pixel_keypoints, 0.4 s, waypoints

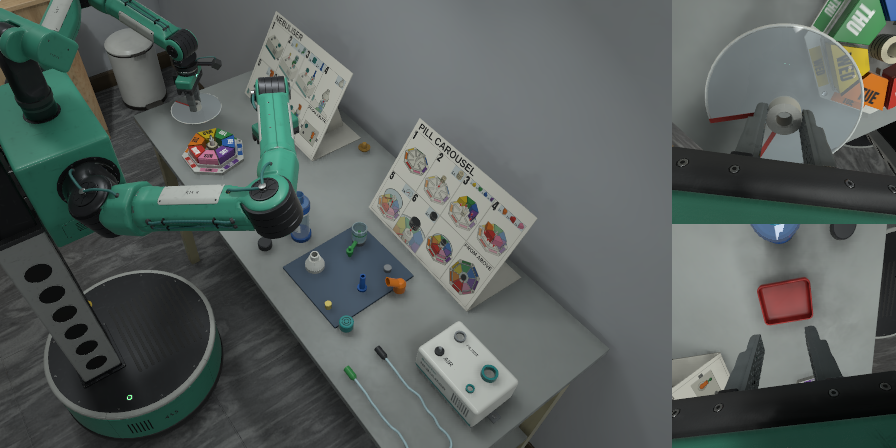R -151 -175 1512, -1 64 76, -81 44 -38, 42. L -443 -378 1810, 0 65 76, -12 75 -64, 32. Base. Camera 1239, 1 -65 -76

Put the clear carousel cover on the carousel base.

R439346500 L357283480367338483361326478 B500500500
